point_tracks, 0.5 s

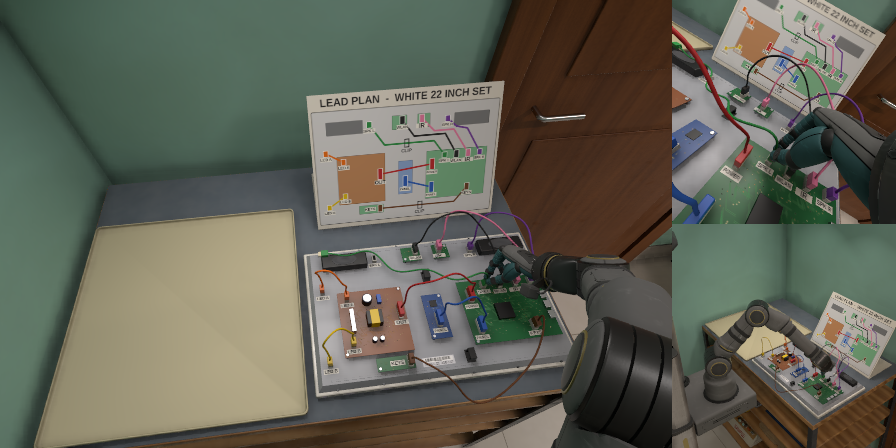R 300 104 769, -34 58 74, -12 -81 58, 0, tips 13 33 105, 14 44 106, 5 38 53. Base. Camera 1601, 0 -59 -81
0: (532.2, 242.7, 0.681)
1: (490.5, 280.8, 0.764)
2: (487.0, 271.8, 0.775)
3: (0.013, 0.033, 0.105)
4: (0.014, 0.044, 0.106)
5: (0.005, 0.038, 0.053)
base: (0.000, 0.000, 0.000)

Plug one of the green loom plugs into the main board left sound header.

0: (529.8, 242.6, 0.689)
1: (488.9, 280.4, 0.772)
2: (485.4, 271.4, 0.783)
3: (0.017, 0.066, 0.086)
4: (0.021, 0.010, 0.085)
5: (0.005, 0.038, 0.052)
